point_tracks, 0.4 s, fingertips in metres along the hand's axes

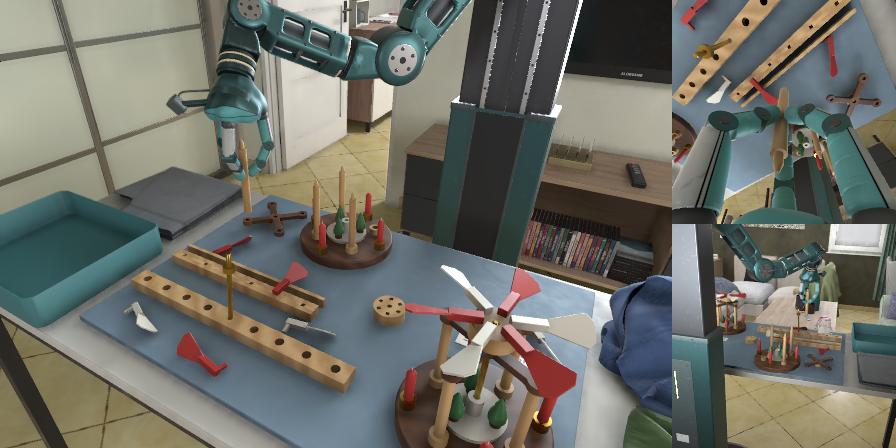R -162 -95 763, -1 86 51, 19 -50 85, 8, tips 0 -13 152, 8 5 152, -12 7 152. Base. Camera 566, 1 -86 -52
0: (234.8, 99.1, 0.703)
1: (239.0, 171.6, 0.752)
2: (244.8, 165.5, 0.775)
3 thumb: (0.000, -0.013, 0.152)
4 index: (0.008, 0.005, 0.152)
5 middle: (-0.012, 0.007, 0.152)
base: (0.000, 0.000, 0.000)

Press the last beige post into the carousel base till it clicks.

0: (232.5, 101.5, 0.699)
1: (237.9, 173.2, 0.752)
2: (242.1, 168.6, 0.769)
3 thumb: (0.000, 0.002, 0.143)
4 index: (-0.011, -0.006, 0.139)
5 middle: (0.007, -0.006, 0.139)
base: (-0.034, 0.000, 0.000)
